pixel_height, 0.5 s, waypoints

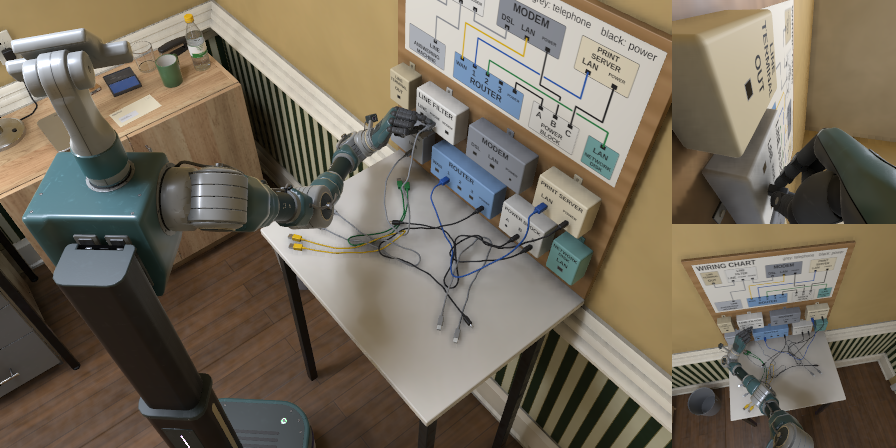R 147 995 1148, 96 -3 -29, -5 -100 -6, 0, tips 14 38 124, 16 56 127, 7 45 63, -10 43 56, -22 42 51. Base. Camera 1248, -6 76 65, 100 8 0

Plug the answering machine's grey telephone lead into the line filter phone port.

R424125252500500502501t508532484i507464481m500499501r500500500l501499500 B500500500
